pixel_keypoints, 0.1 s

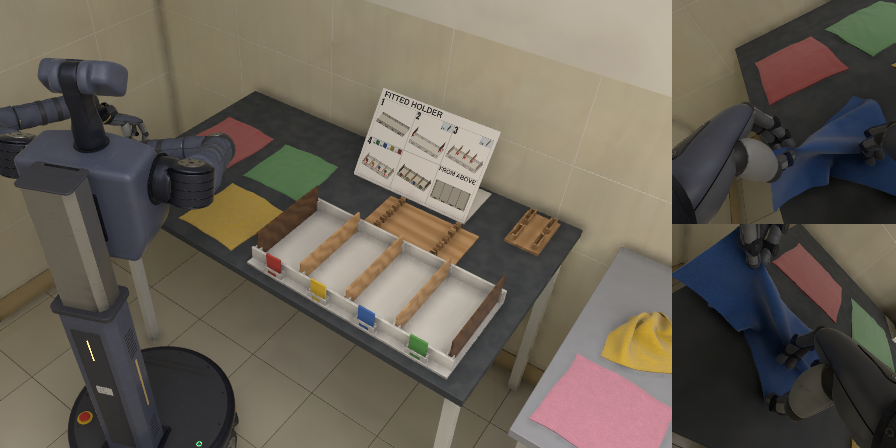R -594 -124 2131, -1 74 67, 56 -55 62, 40, tips 15 19 124, 24 74 125, 7 75 125, -10 40 66, -21 39 59. L -647 -257 2179, 22 85 48, -63 50 -59, 0, tips 18 -44 122, 23 -59 125, 6 -56 124, -10 -43 56, -22 -42 51. Base. Camera 1336, 2 -75 -66

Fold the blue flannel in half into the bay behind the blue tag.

R311399502309452500325435503t500500500i500500500m500500500r500500500l500500500 L291332500t500487494i499509497m500506497r500500500l501501501 B500500500
